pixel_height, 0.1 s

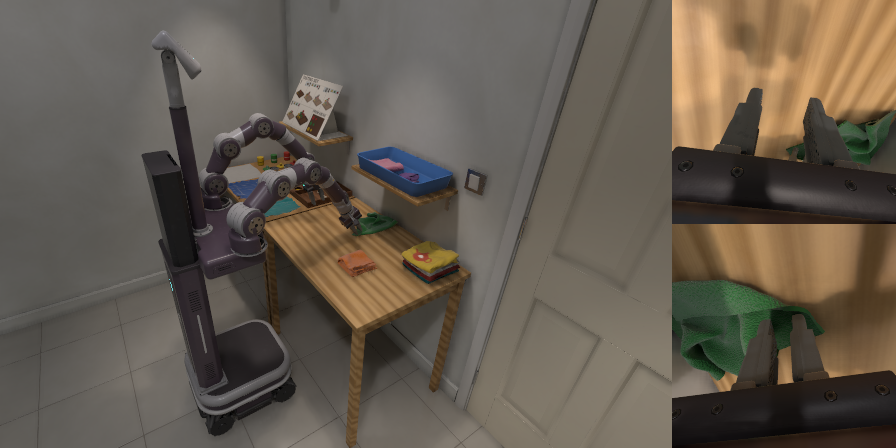R 123 929 1543, 40 88 27, -74 48 -48, 18. L -73 829 1661, 24 97 7, 82 -24 53, 41. Base. Camera 951, 1 50 86, 100 -2 0

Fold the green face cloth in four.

R352233009498500502502 L317199122 B500500500
